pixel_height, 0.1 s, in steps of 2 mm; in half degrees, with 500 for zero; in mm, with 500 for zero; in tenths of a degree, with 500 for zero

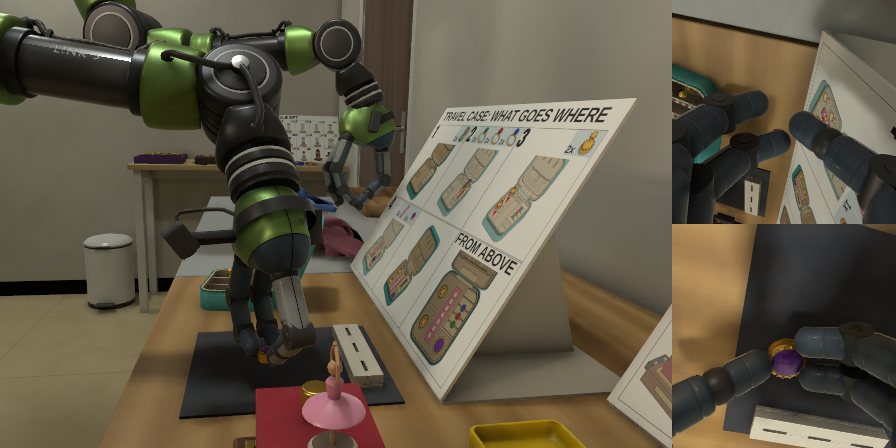R -52 207 419, 0 100 0, -49 0 87, 13, tips 0 -15 128, 12 14 130, -12 15 131. L 29 118 797, -18 96 -23, 95 23 19, 5, tips 0 12 145, 12 -18 147, -12 -2 143. Base. Camera 1040, 1 20 98, 100 -3 0

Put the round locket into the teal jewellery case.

R261313433500500500487t500506497i500495498m500494497 Lt500500500i500500500m500500500 B500500500
